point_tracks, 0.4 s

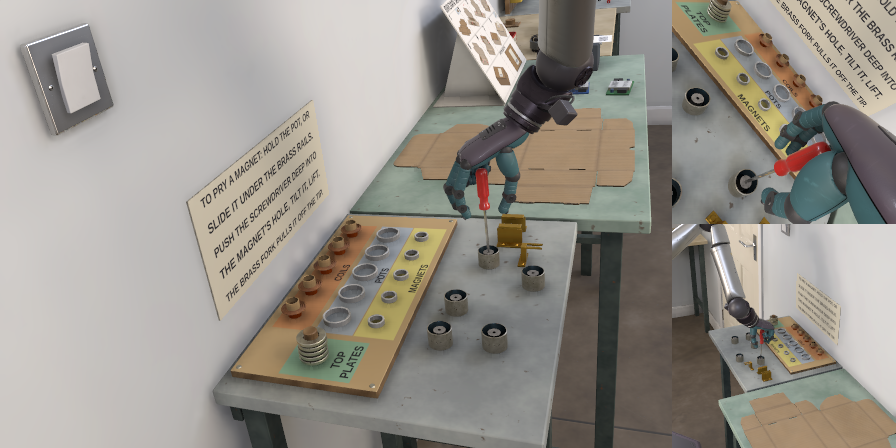R 227 -26 1023, 10 89 45, -100 8 6, 42, tips 15 18 124, 23 75 125, 6 75 125, -10 40 66, -21 39 60. Base. Camera 554, -15 -88 -44
0: (483.5, 131.5, 0.970)
1: (503.8, 204.5, 1.022)
2: (463.1, 207.8, 1.025)
3: (0.015, 0.018, 0.124)
4: (0.023, 0.075, 0.125)
5: (0.006, 0.075, 0.125)
6: (-0.010, 0.040, 0.066)
7: (-0.021, 0.039, 0.060)
base: (0.000, 0.000, 0.000)

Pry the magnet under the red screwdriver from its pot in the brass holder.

0: (487.7, 131.0, 0.983)
1: (501.1, 205.3, 1.033)
2: (468.8, 210.2, 1.020)
3: (0.015, 0.022, 0.124)
4: (0.023, 0.071, 0.125)
5: (0.006, 0.071, 0.125)
6: (-0.010, 0.040, 0.067)
